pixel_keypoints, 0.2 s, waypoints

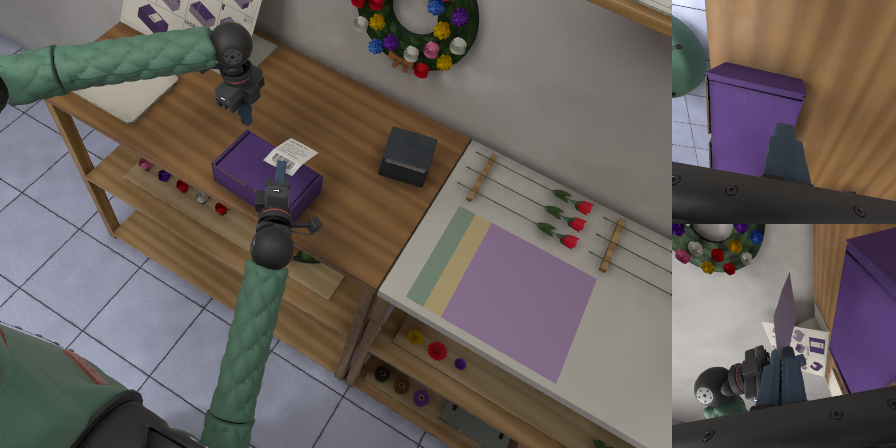R -120 -123 1255, 3 -83 56, -9 56 83, 0. L -209 -246 1343, 3 58 81, 57 -68 47, 0. Base. Camera 1987, 10 -51 -85

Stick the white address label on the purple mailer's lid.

R421483506427412506427421506 L407288498419342499412353497 B500500500
